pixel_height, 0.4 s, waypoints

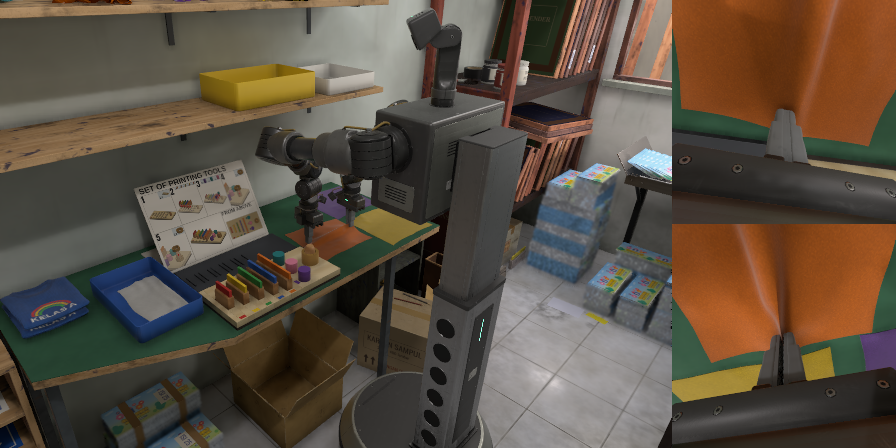R 72 866 1705, 0 100 0, -67 -1 74, 3. L -83 870 1573, 0 100 0, 66 0 -75, 0. Base. Camera 895, 1 46 89, 100 -2 0

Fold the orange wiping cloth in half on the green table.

R349222030499500499502 L308238026500500500501 B500500500
